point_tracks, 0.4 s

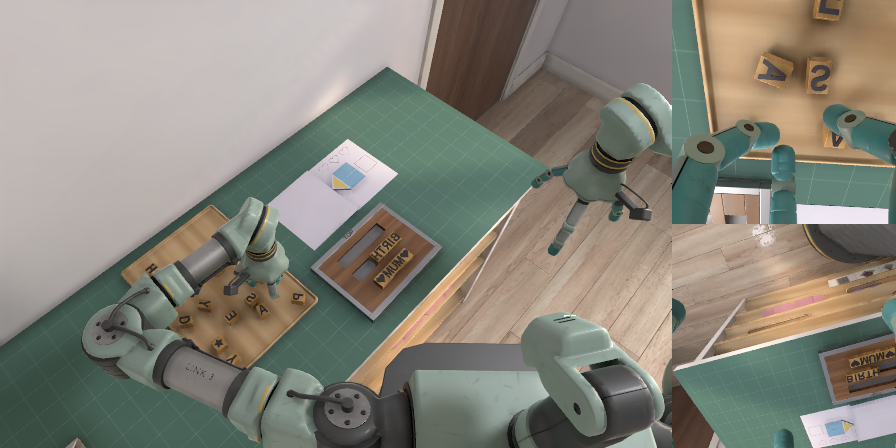R 415 -17 894, -1 54 84, -100 -2 0, 142, tips 0 -82 147, 71 41 147, -71 41 147. L -140 130 1075, 0 55 83, -99 -14 10, 26, tips 0 40 147, 10 -6 146, -10 -6 146. Base. Camera 1046, 1 -54 -84
0: (598.0, 170.8, 0.794)
1: (613.3, 214.1, 0.894)
2: (522.3, 212.6, 0.894)
3: (0.000, -0.082, 0.147)
4: (0.071, 0.041, 0.147)
5: (-0.071, 0.041, 0.147)
10: (262.4, 255.9, 0.975)
11: (258.9, 282.2, 1.077)
12: (280.0, 285.4, 1.073)
13: (0.000, 0.040, 0.147)
14: (0.010, -0.006, 0.146)
15: (-0.010, -0.006, 0.146)
base: (0.000, 0.000, 0.000)

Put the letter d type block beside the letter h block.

0: (598.0, 170.9, 0.793)
1: (613.2, 214.1, 0.894)
2: (522.2, 212.6, 0.894)
10: (198.2, 277.5, 0.956)
11: (199.9, 304.5, 1.055)
12: (222.0, 302.2, 1.058)
